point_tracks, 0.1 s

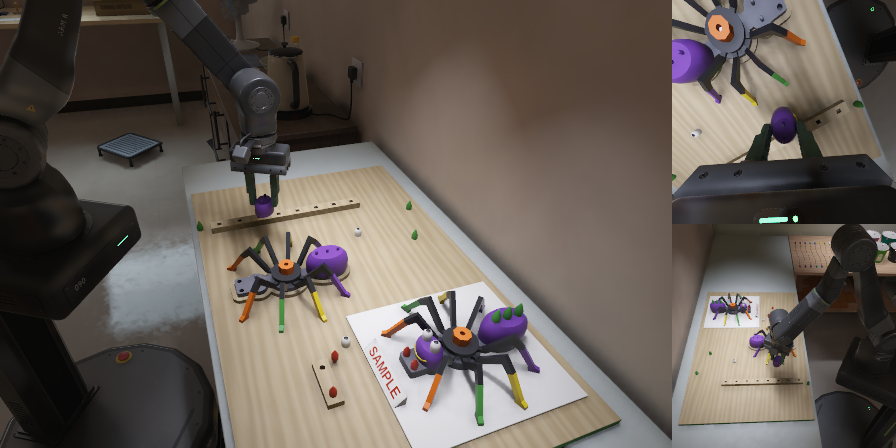R -152 -52 921, -2 82 57, -99 -9 9, 36. Base. Camera 1399, 2 -82 -57
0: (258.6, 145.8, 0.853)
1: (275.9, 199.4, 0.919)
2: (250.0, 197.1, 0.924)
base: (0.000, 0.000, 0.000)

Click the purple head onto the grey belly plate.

0: (255.4, 150.9, 0.810)
1: (265.1, 205.6, 0.879)
2: (255.1, 205.4, 0.879)
